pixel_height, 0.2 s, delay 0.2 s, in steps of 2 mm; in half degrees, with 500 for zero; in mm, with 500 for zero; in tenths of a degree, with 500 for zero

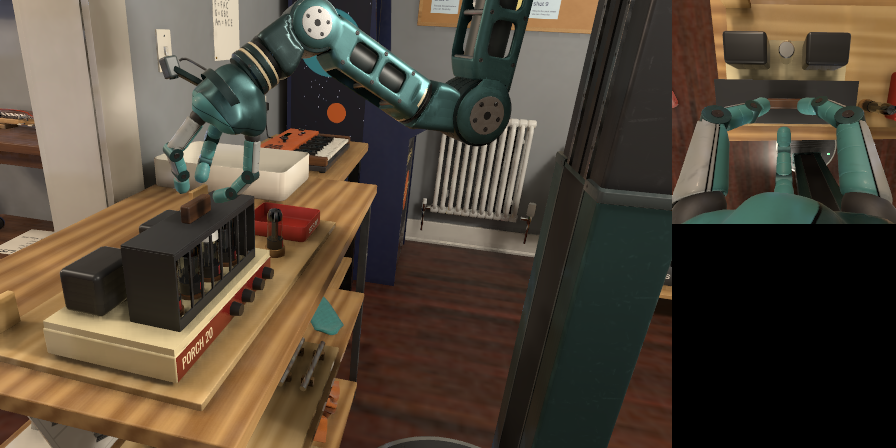R -169 195 615, -38 92 9, 66 20 73, 38, tips 0 -28 153, 24 14 152, -24 14 152. Base. Camera 1223, 2 37 93, 100 -5 0

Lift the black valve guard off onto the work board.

R195195503497502489498t500503500i499499501m501499501 B500500500
